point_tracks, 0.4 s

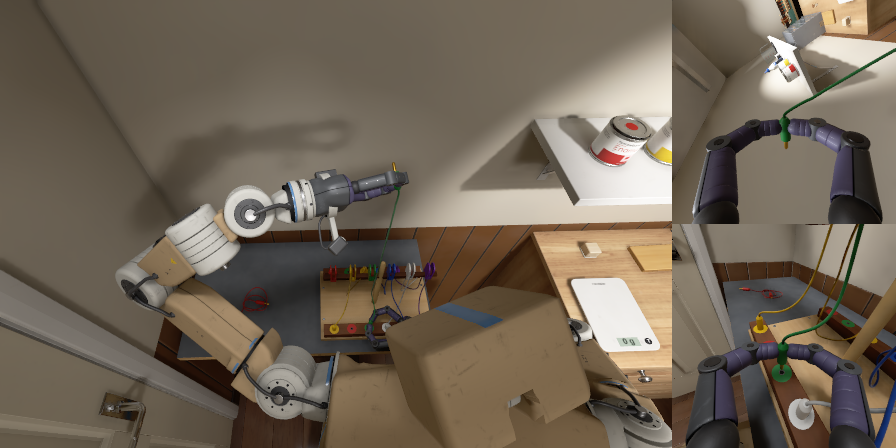R 87 270 943, -88 -16 45, 40 -76 52, 5, tips 0 -12 129, 0 9 129. L 103 -65 528, 95 -19 25, -23 12 97, 4, tips 0 12 128, 0 -9 129. Base. Camera 1012, 0 -57 -82
0: (408.6, 333.8, 0.889)
1: (364.8, 324.7, 0.937)
2: (367.9, 316.6, 0.950)
3: (0.000, -0.012, 0.129)
4: (0.000, 0.009, 0.129)
10: (327.8, 194.8, 0.498)
11: (398.4, 183.2, 0.539)
12: (405.0, 179.4, 0.516)
13: (0.000, 0.012, 0.128)
14: (0.000, -0.009, 0.129)
base: (0.000, 0.000, 0.000)

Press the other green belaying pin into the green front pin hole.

0: (407.8, 334.6, 0.897)
1: (364.7, 324.8, 0.945)
2: (367.2, 318.3, 0.956)
3: (0.000, 0.005, 0.117)
4: (0.000, -0.016, 0.109)
10: (327.8, 194.8, 0.498)
11: (399.0, 182.9, 0.537)
12: (404.4, 179.8, 0.518)
13: (0.000, -0.004, 0.117)
14: (0.000, 0.017, 0.109)
